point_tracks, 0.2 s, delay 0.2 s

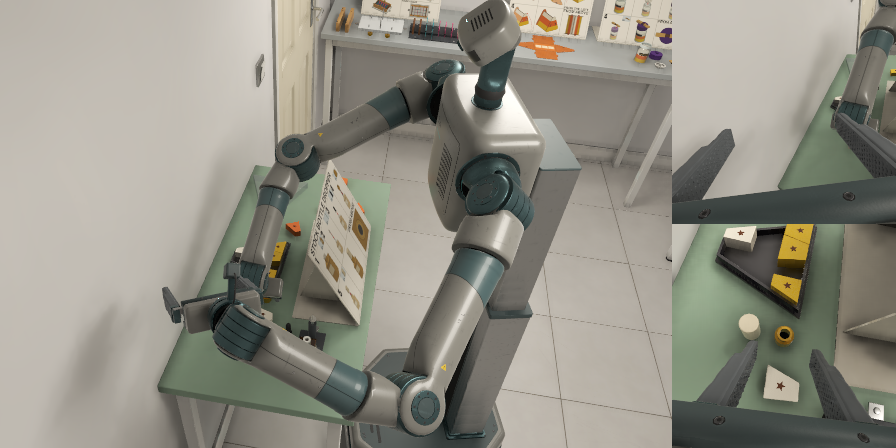R -202 201 1678, 0 28 96, 100 9 -3, 66. L -260 124 1170, -43 -18 88, 90 -15 41, 128. Base. Camera 1350, 5 -74 -67
0: (257.4, 287.2, 1.563)
1: (247.7, 293.4, 1.679)
2: (278.1, 296.3, 1.676)
10: (217.7, 305.0, 1.064)
11: (238.5, 279.1, 1.200)
12: (163.4, 294.0, 1.140)
base: (0.000, 0.000, 0.000)

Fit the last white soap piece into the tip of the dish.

0: (257.9, 294.5, 1.542)
1: (247.0, 303.8, 1.655)
2: (278.0, 306.1, 1.654)
10: (217.7, 304.8, 1.064)
11: (238.6, 278.9, 1.200)
12: (163.5, 293.8, 1.140)
